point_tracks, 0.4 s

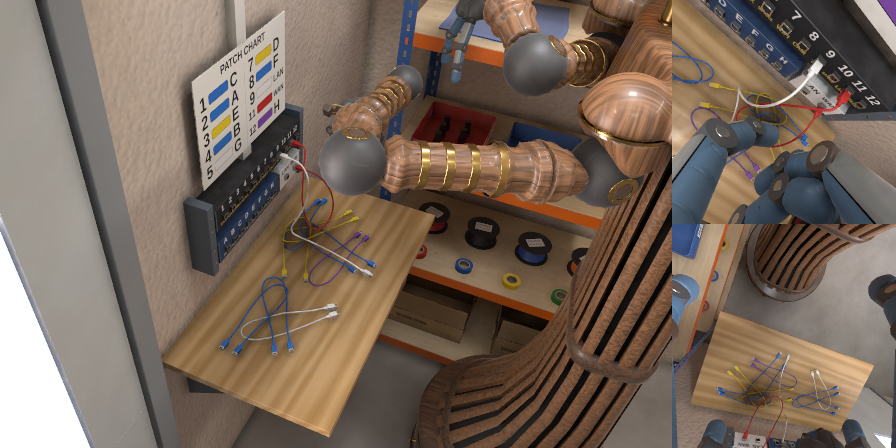R 349 -379 1455, 8 87 49, -71 40 -58, 195, tips 0 -110 179, 109 0 179, 0 109 179, -109 0 179. L -10 -183 1534, -55 42 72, -70 -70 -14, 0, tips 0 -21 148, 20 0 179, 0 24 105, -20 0 179. Base. Camera 1254, 5 -75 -66
0: (484.6, 10.0, 1.396)
1: (507.6, 51.9, 1.518)
2: (455.6, 74.4, 1.393)
3: (0.000, -0.110, 0.179)
4: (0.109, 0.000, 0.179)
5: (0.000, 0.109, 0.179)
6: (-0.109, 0.000, 0.179)
10: (359.0, 123.6, 1.448)
11: (328.1, 146.7, 1.533)
12: (333.7, 152.4, 1.535)
13: (0.000, -0.021, 0.148)
14: (0.020, 0.000, 0.179)
15: (0.000, 0.024, 0.105)
16: (-0.020, 0.000, 0.179)
base: (0.000, 0.000, 0.000)

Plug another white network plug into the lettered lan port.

0: (484.6, 10.1, 1.396)
1: (507.6, 51.9, 1.518)
2: (455.6, 74.5, 1.392)
10: (358.4, 134.1, 1.447)
11: (332.7, 154.2, 1.544)
12: (337.5, 160.6, 1.544)
13: (0.000, -0.026, 0.140)
14: (0.019, 0.000, 0.179)
15: (0.000, 0.025, 0.111)
16: (-0.020, 0.000, 0.178)
